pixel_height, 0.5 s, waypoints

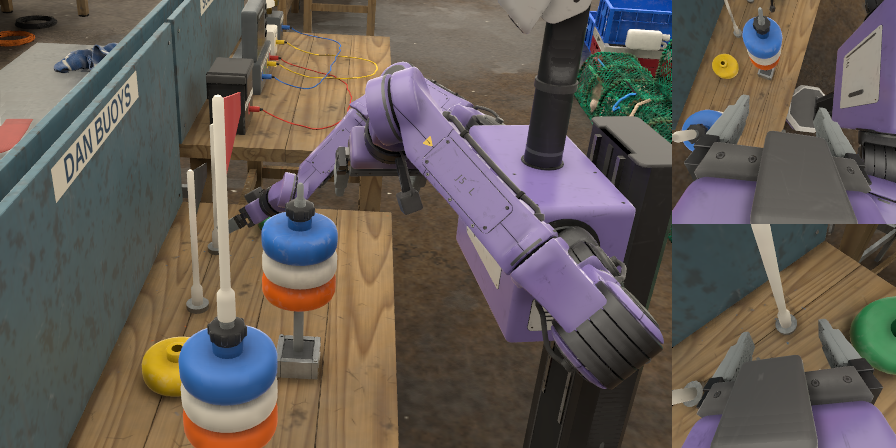R -207 924 1667, -67 61 42, 53 0 85, 94. L 74 481 988, -5 78 63, 100 0 9, 94. Base. Camera 1027, 2 48 87, 100 -3 0

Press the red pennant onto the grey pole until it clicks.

R216221080500500500449 L377182546 B500500500
